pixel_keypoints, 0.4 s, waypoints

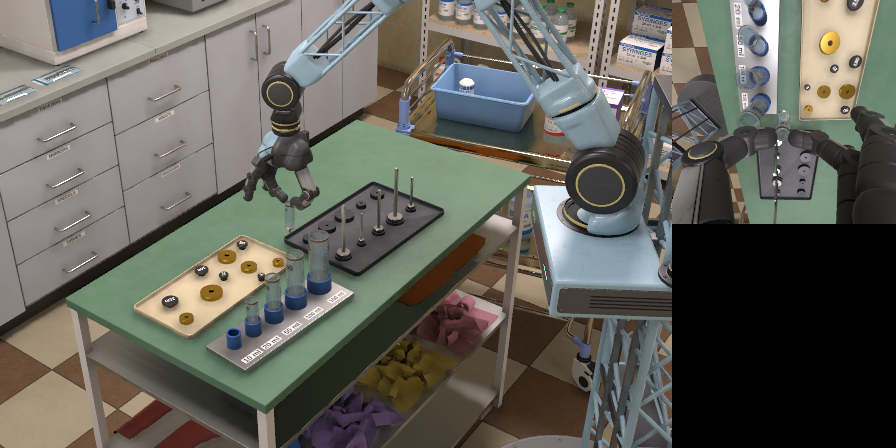R -104 -47 2084, 0 85 53, -76 -35 55, 13, tips 0 -21 158, 30 95 176, 0 15 160, -30 95 176. Camera 1300, 0 -85 -53

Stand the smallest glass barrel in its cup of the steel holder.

R414425434420503438414499435t500510494m500484491
